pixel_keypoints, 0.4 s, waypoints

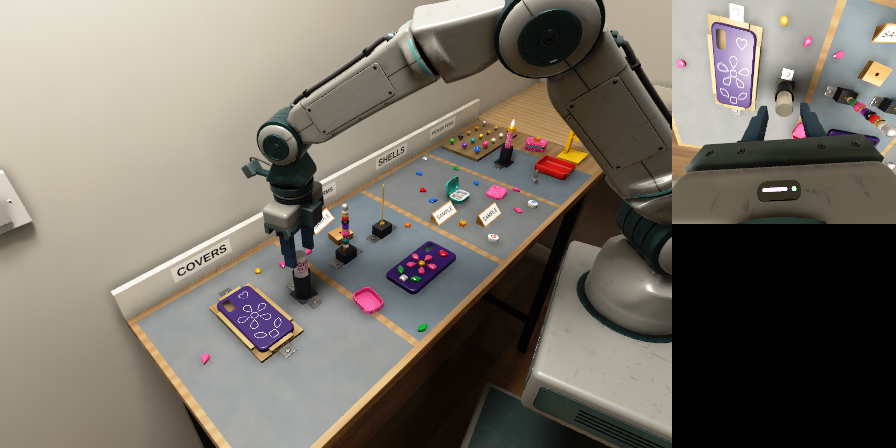R -65 49 762, 3 80 60, 48 -54 69, 46. Base. Camera 611, -4 -79 -61

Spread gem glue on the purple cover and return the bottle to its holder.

R459477527455573525473541524 B500500500
